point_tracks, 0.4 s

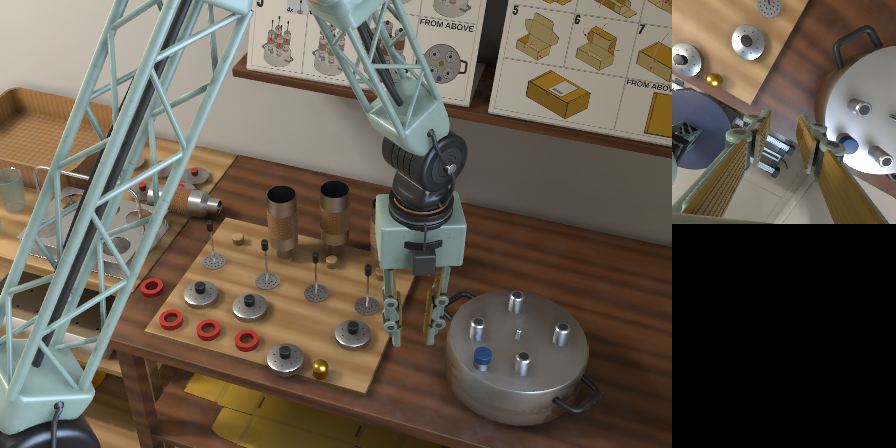R 121 164 1340, 1 77 64, 100 -5 4, 39. Camera 1145, 0 -76 -64
0: (415.5, 271.1, 1.264)
1: (393.3, 328.0, 1.339)
2: (430.4, 326.1, 1.341)

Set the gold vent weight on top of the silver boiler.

0: (366.7, 275.5, 1.287)
1: (345.1, 336.0, 1.355)
2: (385.2, 324.3, 1.374)
